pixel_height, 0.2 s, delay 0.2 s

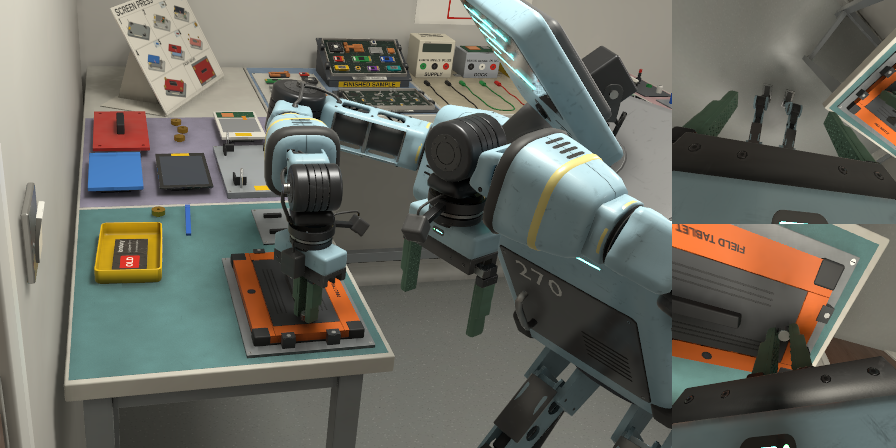R 6 673 1059, 1 100 -1, 70 -1 -71, 15. L 173 521 859, 0 100 0, -60 0 80, 110. Base. Camera 713, 3 44 90, 100 -8 0

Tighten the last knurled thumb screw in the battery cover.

R305309041501606499495 L440302192 B500500500
